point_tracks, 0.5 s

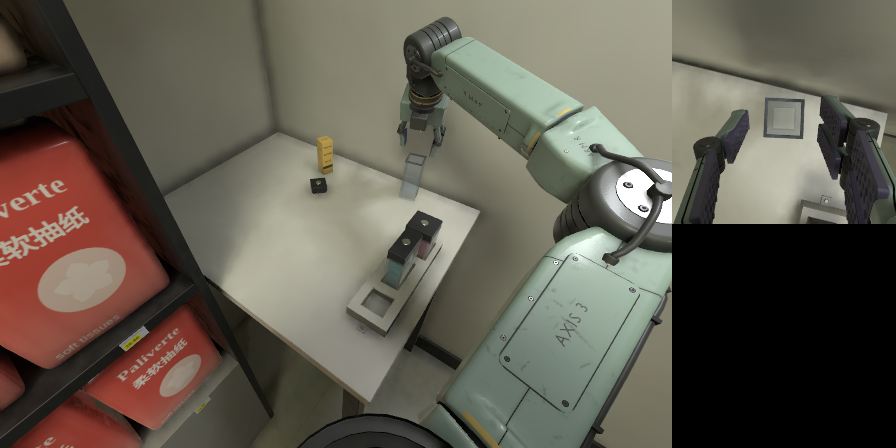R 194 -191 714, 17 36 92, 92 27 -27, 61. Base. Head 18 45. Camera 531, 0 -71 -70
0: (423.2, 104.1, 0.605)
1: (401.1, 137.8, 0.726)
2: (435.6, 144.5, 0.703)
base: (0.000, 0.000, 0.000)
head: (0.318, 0.777)

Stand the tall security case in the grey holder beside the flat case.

0: (422.9, 105.0, 0.609)
1: (401.2, 137.9, 0.731)
2: (435.4, 144.8, 0.708)
head: (0.319, 0.776)
